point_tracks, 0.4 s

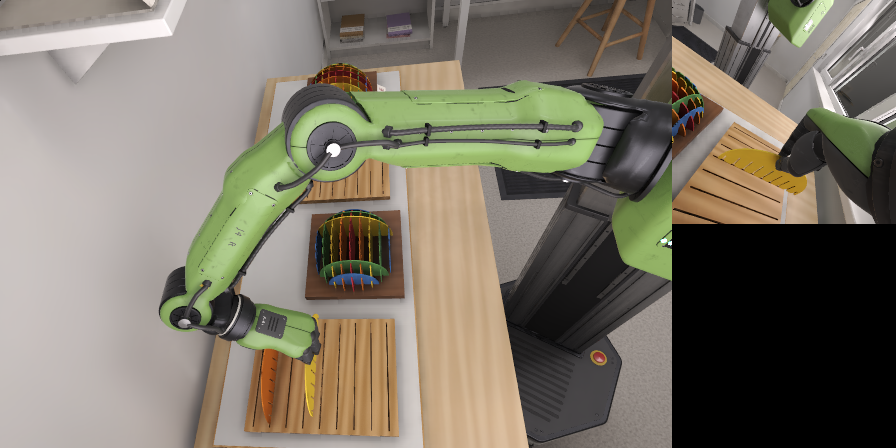R -50 202 669, 22 59 78, 96 1 -28, 0, tips 15 42 124, 16 55 126, 7 44 67, -10 42 59. Base. Camera 843, -15 -52 -84
0: (281.3, 315.0, 0.576)
1: (298.9, 344.1, 0.672)
2: (310.3, 345.2, 0.666)
3: (0.015, 0.042, 0.124)
4: (0.016, 0.055, 0.126)
5: (0.007, 0.044, 0.067)
6: (-0.010, 0.042, 0.059)
base: (0.000, 0.000, 0.000)

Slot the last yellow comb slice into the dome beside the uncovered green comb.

0: (277.8, 309.9, 0.557)
1: (296.0, 340.6, 0.653)
2: (307.7, 341.7, 0.648)
3: (0.015, 0.048, 0.122)
4: (0.017, 0.047, 0.123)
6: (-0.010, 0.041, 0.060)
